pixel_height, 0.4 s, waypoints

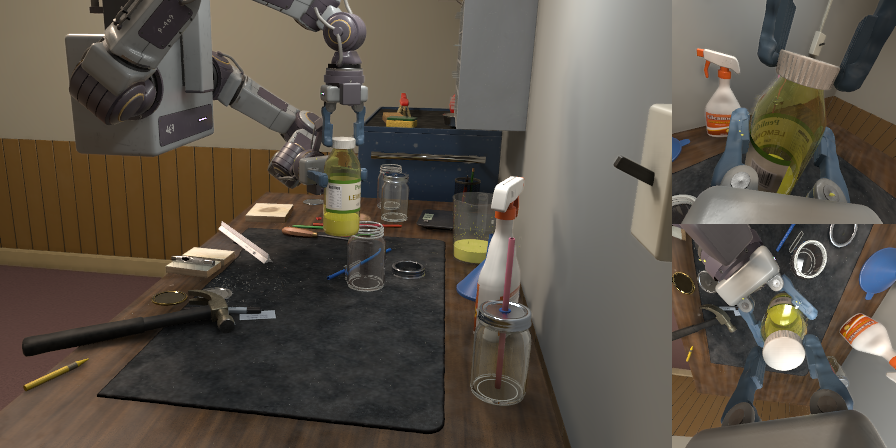R 15 161 1091, 0 100 0, 96 0 29, 41. L 15 232 1093, 57 0 -82, -82 0 -57, 72. Base. Camera 483, 0 28 96, 100 -1 0

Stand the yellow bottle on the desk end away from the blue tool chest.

R353144318500500500491 L341176251500500500500 B500500500
